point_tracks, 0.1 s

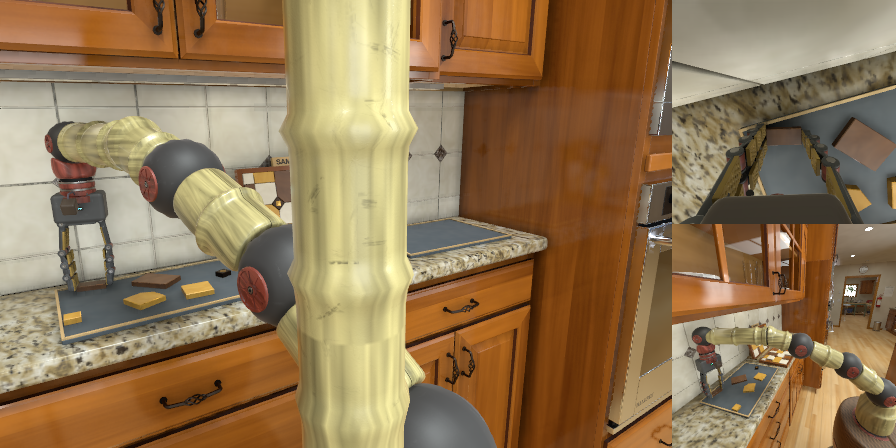R -515 110 930, 1 97 24, 94 -9 33, 54. Base. Camera 351, -2 -97 -23
0: (81.7, 220.0, 0.902)
1: (70.0, 277.9, 0.918)
2: (109.5, 273.3, 0.943)
base: (0.000, 0.000, 0.000)

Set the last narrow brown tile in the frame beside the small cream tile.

0: (81.4, 215.8, 0.901)
1: (70.6, 273.7, 0.917)
2: (108.2, 269.5, 0.941)
